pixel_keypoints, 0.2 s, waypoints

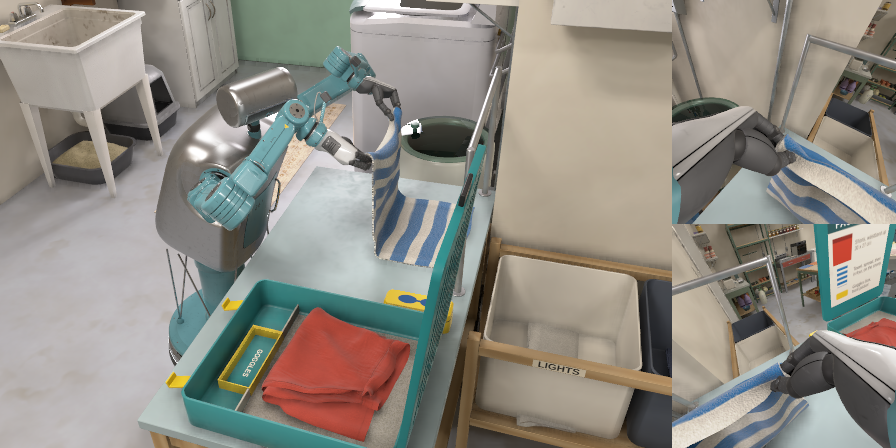R 78 -162 1647, 65 22 72, 47 63 -62, 0, tips 15 40 125, 21 50 126, 7 50 125. L 160 -303 1844, 29 93 -24, -87 15 -46, 0, tips 17 -45 122, 21 -55 126, 4 -51 124. Base. Camera 1893, -4 -82 -57

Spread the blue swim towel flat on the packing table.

R495388507523407508527414508t504539479i497474486m498488493 L538290506547346507553345507t503472485i498524488m500507496 B500500500
